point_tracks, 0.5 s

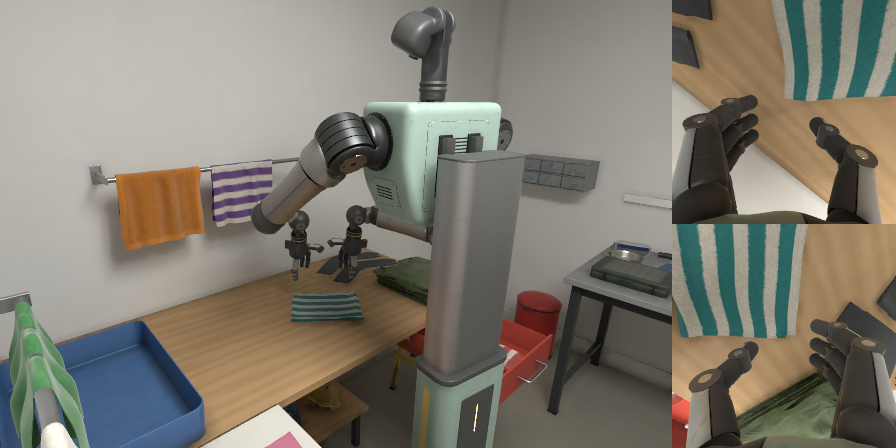R 50 179 1586, -11 90 42, -24 -43 87, 60, tips 0 -40 145, 23 38 147, 0 38 146, -23 38 147. L -146 180 1588, -5 82 57, -21 55 -81, 60, tips 0 40 145, 23 -38 147, 0 -38 147, -23 -38 147. Base. Camera 1550, 1 -95 -30
0: (351.6, 241.7, 1.536)
1: (350.6, 274.3, 1.551)
2: (345.2, 263.5, 1.621)
3: (0.000, -0.040, 0.145)
4: (0.023, 0.038, 0.147)
5: (0.000, 0.038, 0.146)
6: (-0.023, 0.038, 0.147)
10: (297.8, 244.7, 1.520)
11: (294.8, 275.5, 1.556)
12: (300.7, 262.5, 1.620)
13: (0.000, 0.040, 0.145)
14: (0.023, -0.038, 0.147)
15: (0.000, -0.038, 0.147)
16: (-0.023, -0.038, 0.147)
base: (0.000, 0.000, 0.000)

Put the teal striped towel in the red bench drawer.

0: (347.8, 242.2, 1.537)
1: (349.9, 275.1, 1.550)
2: (338.8, 264.6, 1.618)
3: (0.000, -0.043, 0.145)
4: (0.023, 0.041, 0.147)
5: (0.000, 0.041, 0.146)
6: (-0.023, 0.041, 0.147)
10: (295.4, 248.1, 1.485)
11: (291.0, 280.1, 1.518)
12: (302.3, 267.1, 1.583)
13: (0.000, 0.043, 0.145)
14: (0.023, -0.041, 0.147)
15: (0.000, -0.041, 0.147)
16: (-0.023, -0.041, 0.147)
